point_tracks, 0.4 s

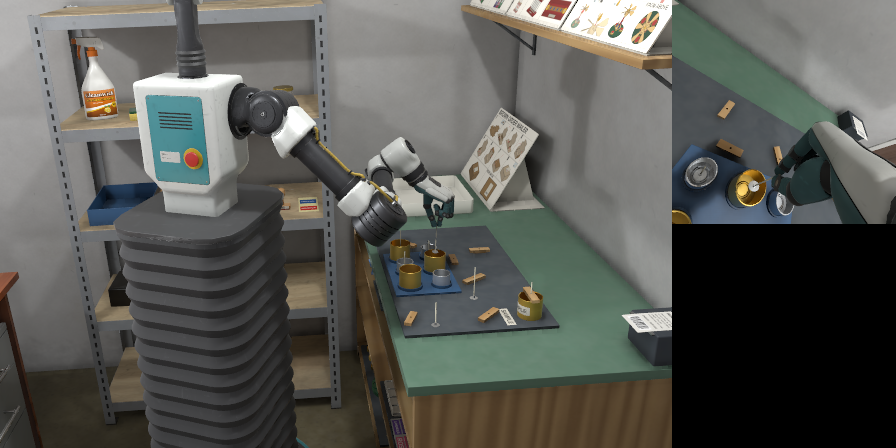R 276 -5 1847, 3 93 37, 100 0 -9, 0, tips 15 36 125, 17 50 125, 7 44 73, -10 40 65, -21 39 58. Base. Camera 850, -3 -93 -37
0: (438.3, 178.9, 1.802)
1: (433.5, 221.3, 1.848)
2: (440.9, 221.3, 1.846)
3: (0.015, 0.036, 0.125)
4: (0.017, 0.050, 0.125)
5: (0.007, 0.044, 0.073)
6: (-0.010, 0.040, 0.065)
7: (-0.021, 0.039, 0.058)
base: (0.000, 0.000, 0.000)

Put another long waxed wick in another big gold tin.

0: (438.5, 193.7, 1.818)
1: (433.7, 235.3, 1.864)
2: (441.1, 235.4, 1.862)
3: (0.015, 0.039, 0.124)
4: (0.017, 0.051, 0.125)
